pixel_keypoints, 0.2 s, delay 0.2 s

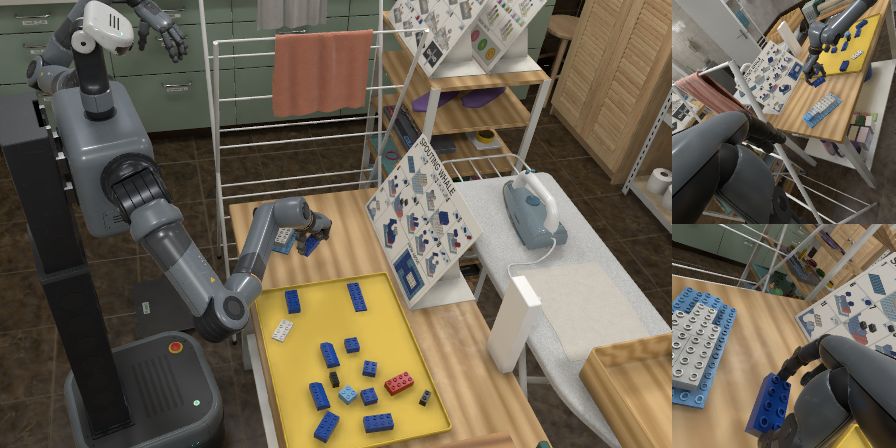R -68 51 1781, -7 73 68, 61 -51 61, 38, tips 17 10 124, 27 83 125, 6 45 63, -14 43 57. L -498 -487 1831, -7 73 68, -92 -30 24, 96, tips 17 13 122, 29 -106 123, 6 -107 125, -18 -107 121. Base. Camera 2129, 7 -73 -68

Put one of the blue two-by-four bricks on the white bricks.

R459446534454501535461487531t504521497i498480497m500500500r500500500 L319182500307235500342249500 B500500500
